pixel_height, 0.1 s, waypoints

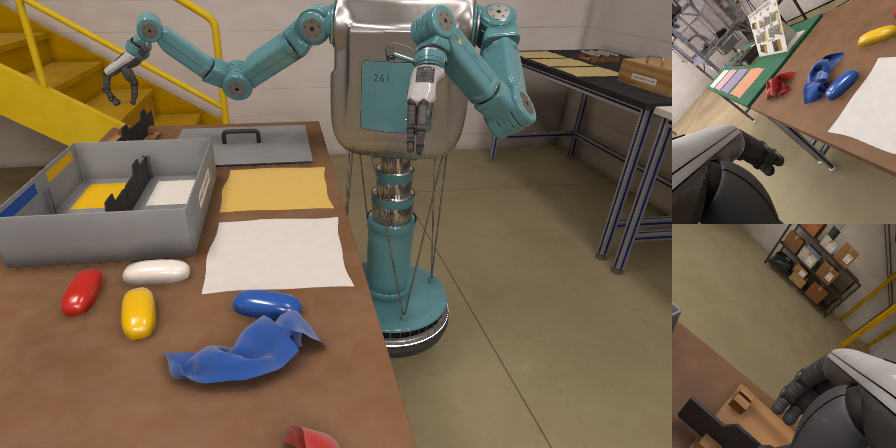R -614 335 1363, 1 100 -1, -100 1 -5, 31, tips 16 24 124, 21 70 125, 4 70 125. L 160 298 911, 0 100 0, 19 0 98, 96, tips 15 12 123, 21 -106 124, 4 -106 125. Base. Camera 510, 0 48 88, 100 0 0

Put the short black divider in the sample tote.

R125100161502493502499t500499500i500499500m500500500 L414136213500500500500 B500500500
